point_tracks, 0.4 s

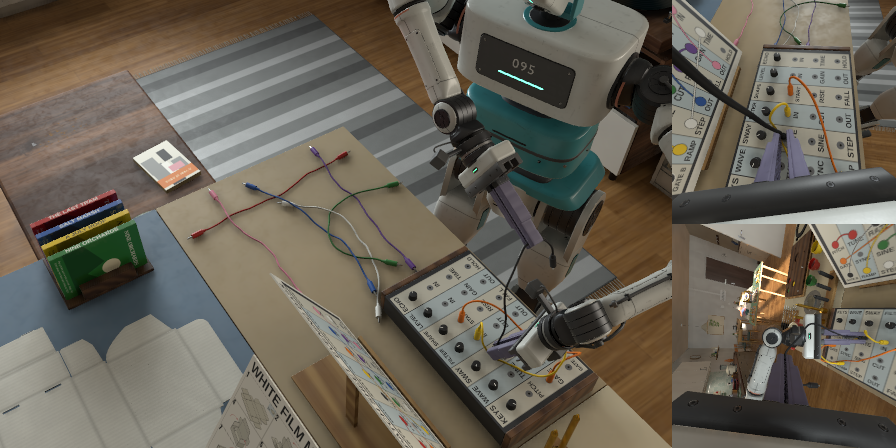R 337 26 1290, 49 86 -16, -26 31 91, 2. L 313 244 1450, -38 32 87, 66 -56 50, 11. Base. Camera 1325, 0 -67 -75
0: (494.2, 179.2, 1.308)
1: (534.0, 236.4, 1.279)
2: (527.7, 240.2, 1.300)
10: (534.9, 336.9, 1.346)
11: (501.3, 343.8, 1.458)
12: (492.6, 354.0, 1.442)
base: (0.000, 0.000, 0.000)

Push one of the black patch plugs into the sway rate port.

0: (493.9, 180.1, 1.308)
1: (533.4, 237.4, 1.280)
2: (527.6, 240.9, 1.298)
10: (533.9, 339.7, 1.353)
11: (499.4, 348.4, 1.462)
12: (493.7, 355.1, 1.452)
